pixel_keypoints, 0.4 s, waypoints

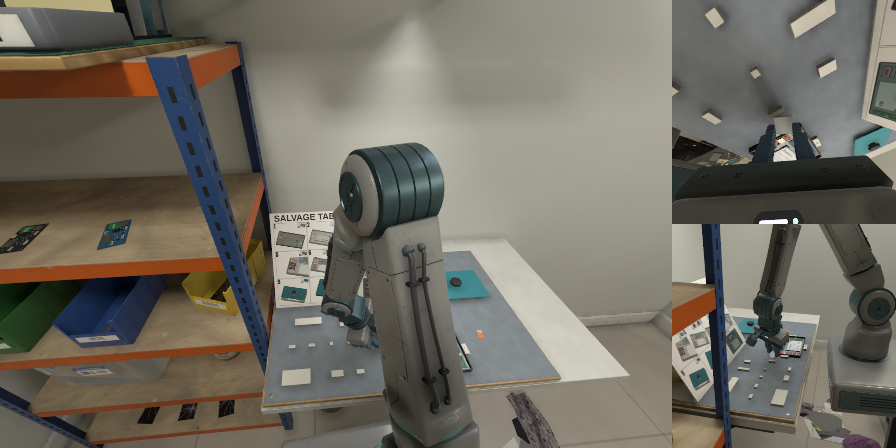R 113 311 712, 47 66 58, 27 -74 62, 23. Base. Camera 732, 0 -80 -61

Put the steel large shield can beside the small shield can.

R566622510572666517569647516 B500500500
